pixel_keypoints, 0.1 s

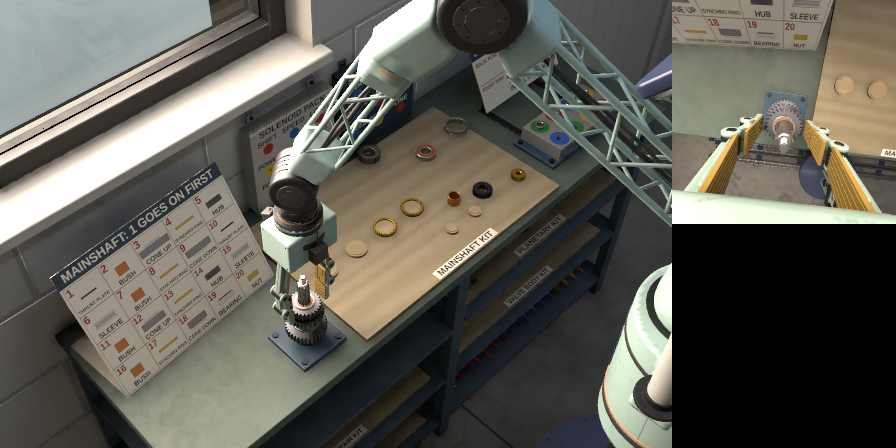R -63 152 1753, 2 68 74, 73 -51 45, 81. Camera 1531, -2 -68 -74

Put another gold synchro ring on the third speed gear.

R465550496450627497485588495
